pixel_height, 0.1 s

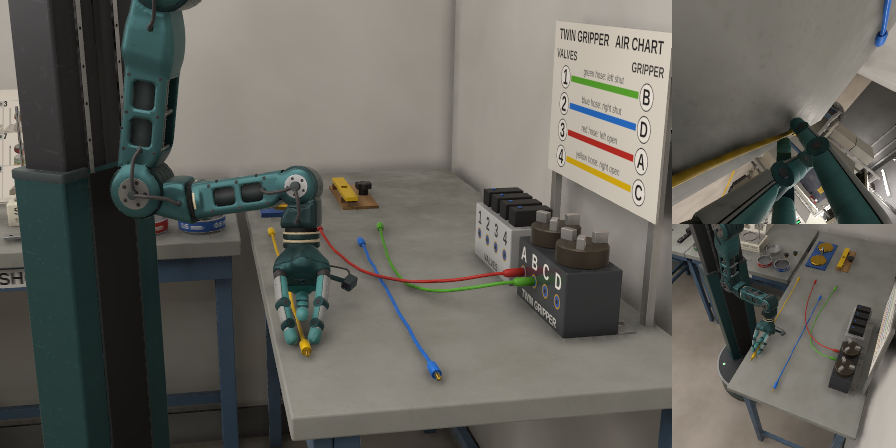R -56 515 1233, 3 60 -80, 3 -80 -60, 30, tips 0 35 135, 16 9 162, -15 9 162. Base. Camera 526, 0 27 96, 100 1 0

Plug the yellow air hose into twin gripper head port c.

R302333011500500500502t500500500i503502500m497502501 B500500500
